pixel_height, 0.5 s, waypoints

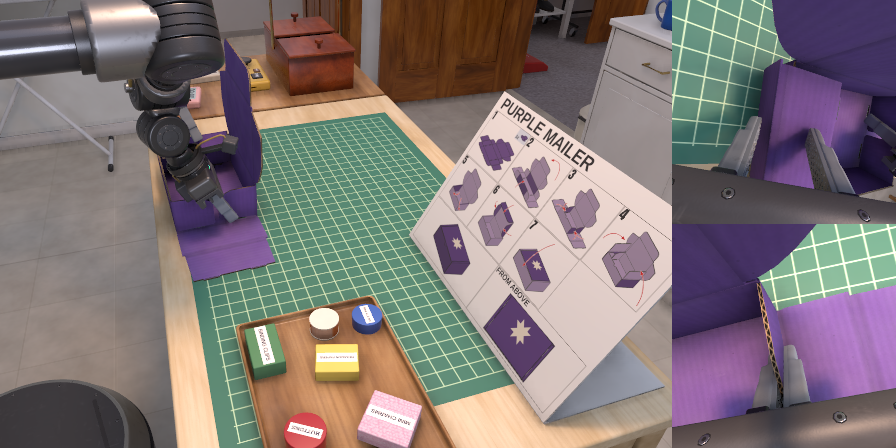R -203 606 882, 42 90 14, 33 -1 -94, 2. L -302 545 1092, 42 86 -28, 26 -41 -87, 46. Base. Camera 624, 0 58 81, 100 0 0

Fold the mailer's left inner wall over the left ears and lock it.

R230217008501500500498 L202152041540491502492 B500500499
